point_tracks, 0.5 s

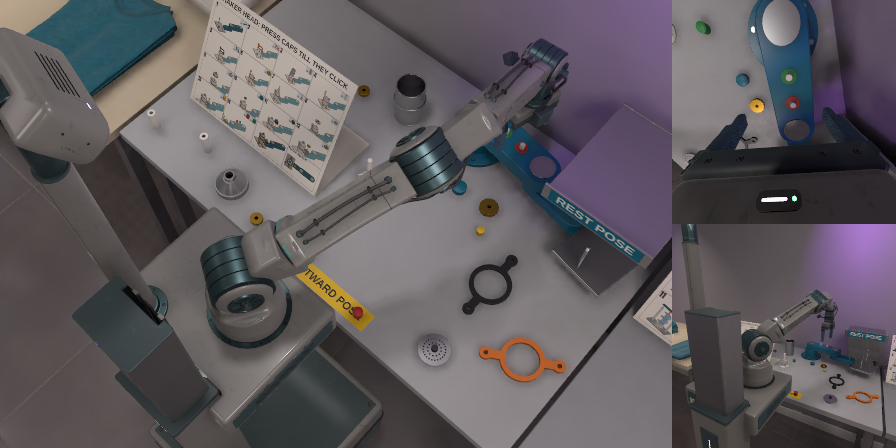R 389 -194 1633, 2 47 88, 84 -48 24, 110. Base. Camera 1555, -3 -46 -89
0: (531.9, 95.6, 1.527)
1: (495.6, 144.6, 1.618)
2: (544.2, 116.6, 1.648)
base: (0.000, 0.000, 0.000)

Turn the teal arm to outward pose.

0: (539.0, 102.4, 1.549)
1: (504.8, 152.3, 1.638)
2: (549.4, 121.1, 1.672)
